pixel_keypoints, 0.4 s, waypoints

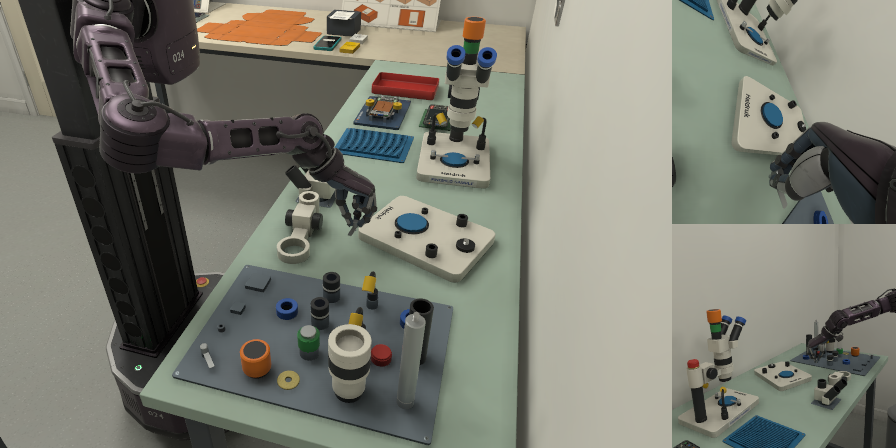R 37 -8 991, 4 90 42, 97 -13 19, 2, tips 12 29 104, 20 42 106, 5 46 105, -9 36 47, -18 35 43. Base. Camera 651, 0 -81 -59

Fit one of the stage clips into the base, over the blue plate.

R578377578570463576578463571t503515495i498494497m500495497r500500500l500500500 B500500500
